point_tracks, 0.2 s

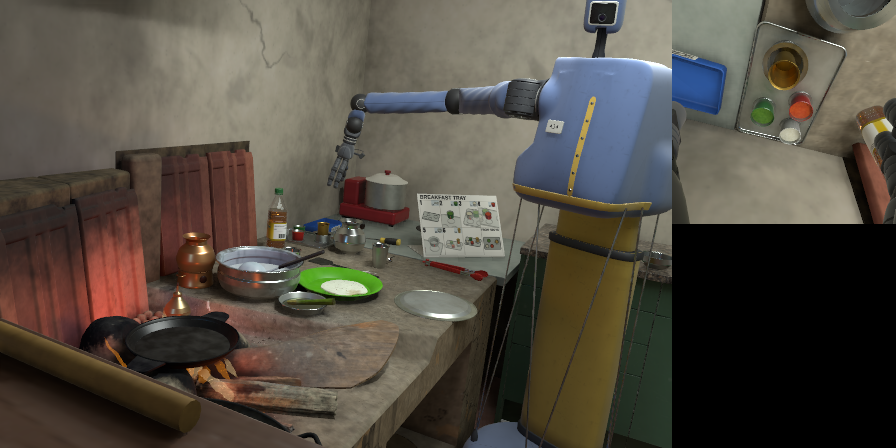R 8 -200 2759, -28 92 27, -24 21 -95, 152, tips 0 -92 177, 15 90 178, -15 90 178. Base. Camera 748, 8 -97 -23
0: (344.3, 154.2, 2.726)
1: (341.2, 176.6, 2.840)
2: (332.2, 181.9, 2.677)
3: (0.000, -0.092, 0.177)
4: (0.015, 0.090, 0.178)
5: (-0.015, 0.090, 0.178)
base: (0.000, 0.000, 0.000)

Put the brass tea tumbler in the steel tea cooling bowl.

done
